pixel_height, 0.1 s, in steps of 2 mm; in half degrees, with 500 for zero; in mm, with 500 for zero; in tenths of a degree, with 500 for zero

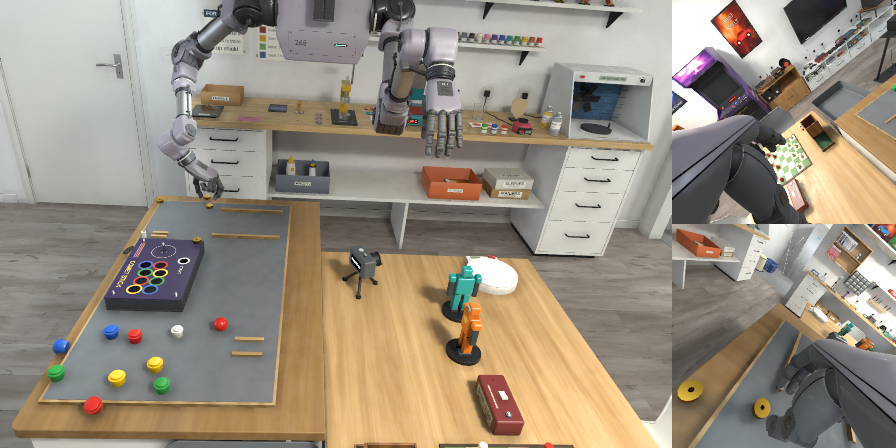R -399 776 1556, 0 100 0, 100 0 4, 35, tips 15 22 124, 23 72 125, 5 72 125, -11 40 66, -27 38 59. L 238 361 1064, 0 100 0, -1 0 100, 96, tips 15 12 123, 26 -105 124, 5 -106 125, -16 -106 122, -40 -102 103. Base. Camera 1723, 3 48 87, 100 -7 0

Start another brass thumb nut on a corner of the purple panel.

R208196469500500500499t500500500i500500500m500500500r500500500l500500500 L428141681 B500500500
